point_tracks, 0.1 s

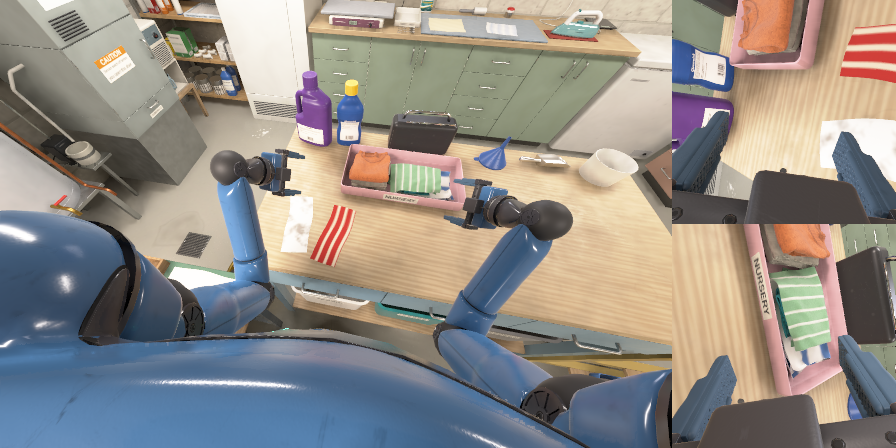R 333 -66 624, -23 -27 94, 15 -96 -24, 92. L -117 -149 675, 51 -13 85, -15 96 23, 94. Base. Camera 703, 0 -53 -85
0: (492.9, 208.1, 0.511)
1: (449.1, 218.8, 0.637)
2: (460.3, 179.0, 0.610)
10: (265.6, 170.8, 0.573)
11: (294.3, 192.4, 0.688)
12: (298.4, 154.1, 0.662)
base: (0.000, 0.000, 0.000)

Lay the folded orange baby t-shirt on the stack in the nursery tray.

0: (496.3, 213.1, 0.506)
1: (451.2, 222.4, 0.632)
2: (462.7, 182.5, 0.604)
10: (262.4, 174.5, 0.568)
11: (292.0, 195.1, 0.684)
12: (295.8, 156.6, 0.656)
